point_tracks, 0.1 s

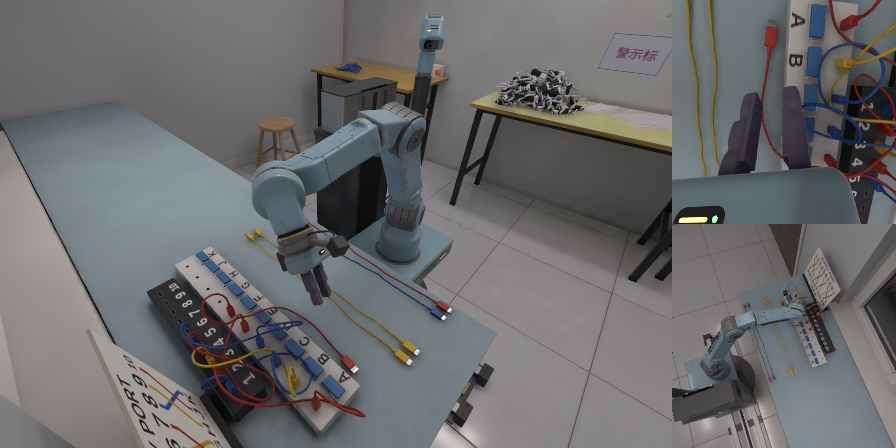R -31 126 530, 33 93 13, -47 28 -83, 19. Base. Camera 555, 2 -80 -60
0: (292.7, 231.0, 0.515)
1: (322.6, 290.0, 0.546)
2: (310.9, 300.7, 0.514)
base: (0.000, 0.000, 0.000)

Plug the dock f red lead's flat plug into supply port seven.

0: (290.6, 243.2, 0.529)
1: (325.7, 299.4, 0.552)
2: (312.3, 310.7, 0.522)
